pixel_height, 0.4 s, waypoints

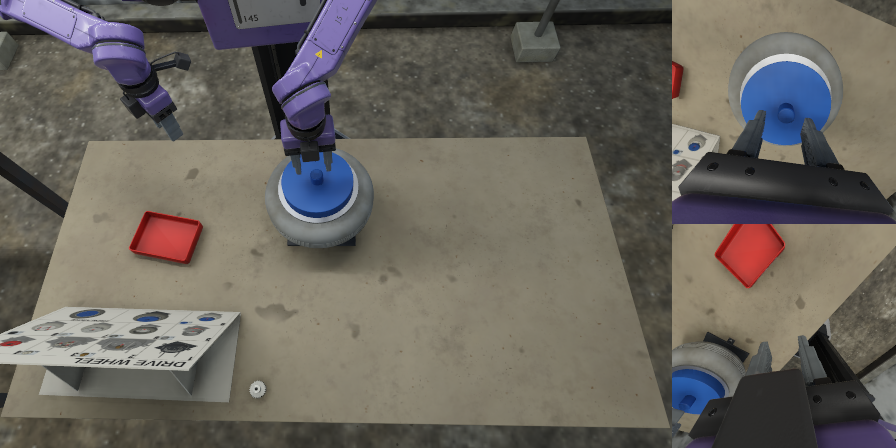R -381 702 556, -1 100 0, -71 -1 70, 40. L -71 719 467, 0 100 0, 99 0 11, 50. Base. Camera 957, -3 91 42, 100 3 0

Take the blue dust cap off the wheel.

R190141200499513499500 L312164236500500500500 B500500500
